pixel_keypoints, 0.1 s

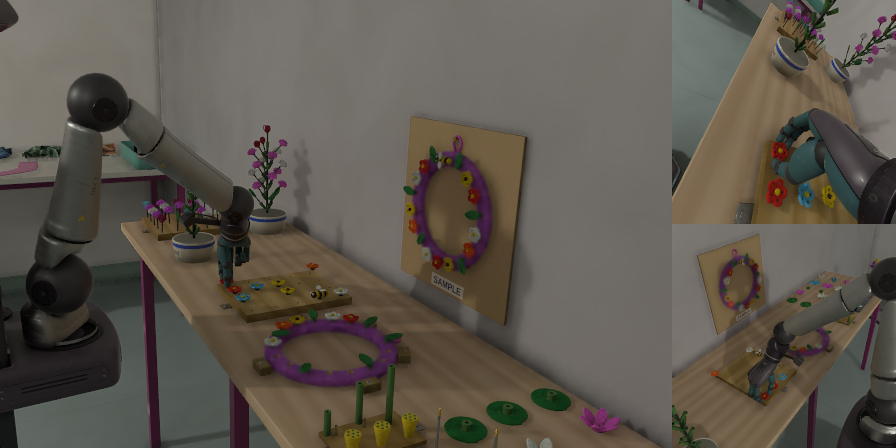R -254 128 1474, -3 96 26, -21 -26 94, 25, tips 15 27 124, 24 67 125, 6 66 125, -10 41 64, -21 39 58. Base. Camera 557, 3 -96 -26

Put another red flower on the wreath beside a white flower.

R390499498391576503390570494t502516496i499492498m500493497r500500497l501500498 B500500500
